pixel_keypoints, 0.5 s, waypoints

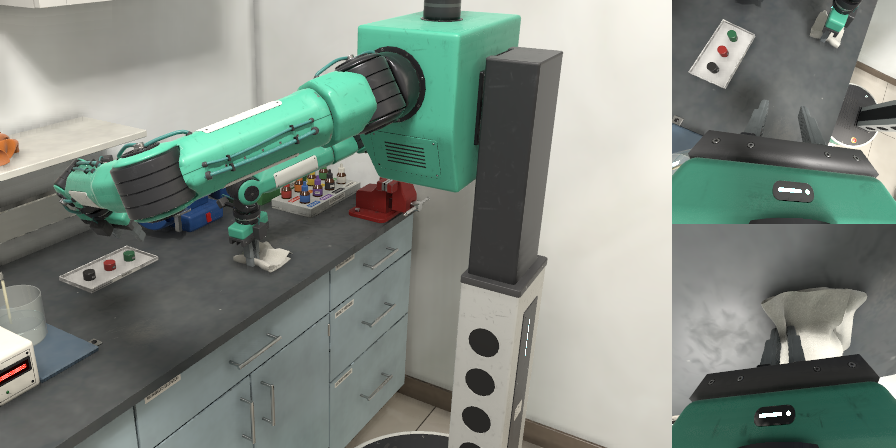R -217 94 1852, 5 88 48, 50 -44 75, 12. L -440 21 1506, 18 46 87, 96 13 -27, 45. Base. Camera 832, 1 -92 -39

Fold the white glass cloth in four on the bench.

R416472502416538500421533497 L267472500 B500500500
